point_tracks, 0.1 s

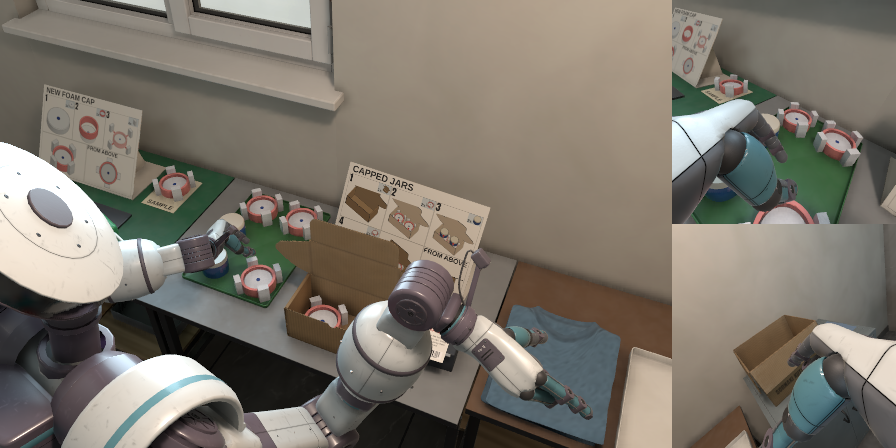R 346 231 982, 81 28 52, 23 66 -72, 83, tips 21 -14 152, 22 125 154, 8 54 93. L -252 61 1795, 59 34 73, 45 61 -65, 14, tips 21 -34 153, 23 -83 155, 9 -54 93. Base. Camera 1376, -2 -73 -68
0: (507.2, 359.3, 0.920)
1: (543.6, 345.7, 1.019)
2: (575.9, 401.1, 0.945)
3: (0.021, -0.014, 0.152)
4: (0.022, 0.125, 0.154)
5: (0.008, 0.054, 0.093)
10: (214.7, 230.7, 1.707)
11: (247.9, 248.6, 1.784)
12: (243.5, 240.8, 1.806)
13: (0.021, -0.034, 0.153)
14: (0.023, -0.083, 0.155)
15: (0.009, -0.054, 0.093)
base: (0.000, 0.000, 0.000)

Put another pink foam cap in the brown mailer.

0: (507.2, 359.2, 0.920)
1: (543.5, 345.6, 1.019)
2: (576.0, 401.2, 0.945)
4: (0.022, 0.130, 0.153)
10: (216.2, 236.1, 1.724)
11: (248.9, 253.9, 1.801)
12: (244.6, 246.1, 1.823)
13: (0.021, -0.033, 0.153)
14: (0.022, -0.083, 0.155)
15: (0.009, -0.054, 0.092)
